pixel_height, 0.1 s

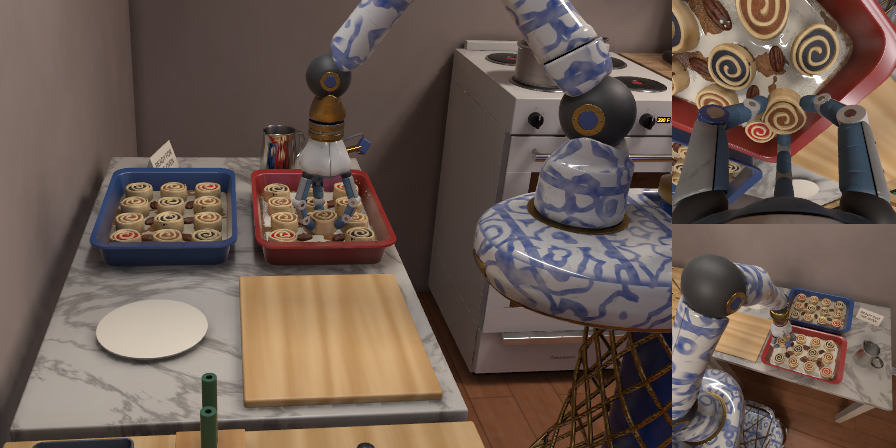R 5 559 1249, 1 100 0, 22 0 -98, 41, tips 0 -28 146, 25 14 146, -24 14 146. Base. Camera 631, 2 41 91, 100 -5 0

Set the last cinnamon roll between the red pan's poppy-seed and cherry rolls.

R322229049500499500496t500501500i499499500m502499499 B500500500
